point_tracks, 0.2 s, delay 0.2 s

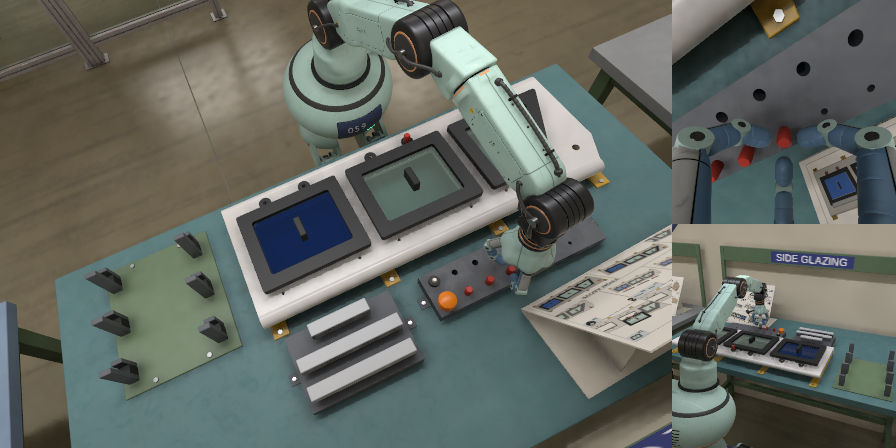R 362 92 842, 11 46 88, 80 48 -35, 29, tips 0 -22 132, 19 11 132, -19 11 132. Base. Camera 866, -11 -46 -88
0: (528.9, 243.3, 0.736)
1: (499.8, 261.5, 0.851)
2: (522.4, 273.9, 0.834)
3: (0.000, -0.022, 0.132)
4: (0.019, 0.011, 0.132)
5: (-0.019, 0.011, 0.132)
base: (0.000, 0.000, 0.000)

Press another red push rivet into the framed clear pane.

0: (527.1, 245.6, 0.745)
1: (498.7, 263.6, 0.859)
2: (521.0, 275.8, 0.841)
